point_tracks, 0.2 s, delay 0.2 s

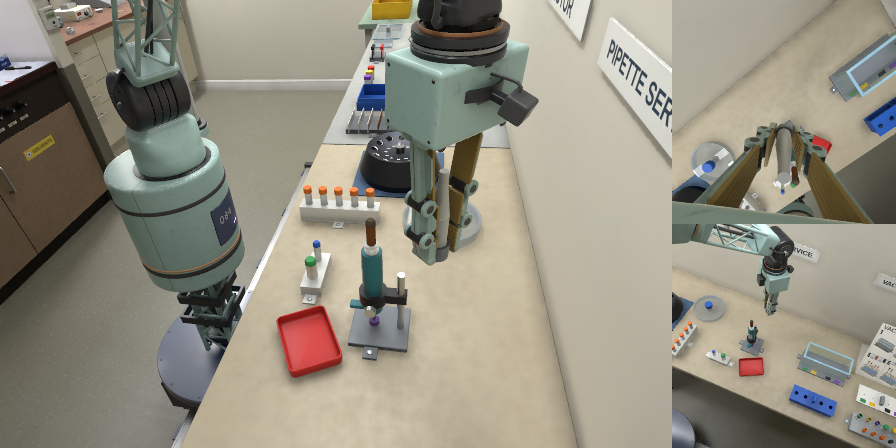R 132 18 574, 6 78 62, -83 38 -40, 30. Base. Camera 622, -8 -79 -61
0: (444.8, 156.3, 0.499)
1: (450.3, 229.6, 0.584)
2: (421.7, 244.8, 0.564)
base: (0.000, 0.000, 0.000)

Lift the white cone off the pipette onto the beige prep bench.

0: (450.6, 231.7, 0.555)
1: (448.8, 293.7, 0.632)
2: (438.0, 300.5, 0.624)
